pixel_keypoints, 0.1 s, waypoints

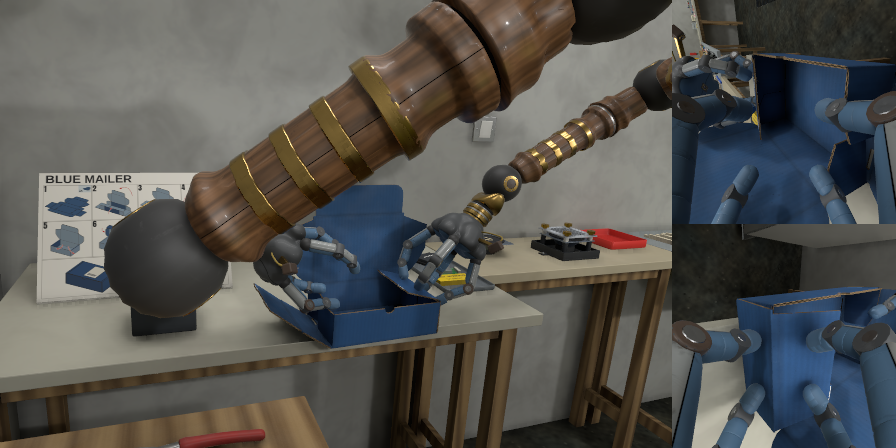R 186 132 1054, -62 78 -5, -75 -58 32, 69, tips 0 -45 179, 44 0 179, 0 44 178, -44 0 179. L -3 108 985, 79 42 44, -10 80 -59, 91, tips 0 55 179, 55 0 179, 0 -55 179, -55 0 179. Base. Camera 457, 5 -97 -24

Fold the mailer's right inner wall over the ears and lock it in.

R606523489602612500562581503t500501500i501500500m501502501r500500500 L447548503495621500500546504t500503500i500500500m500500500r484506501 B500500500
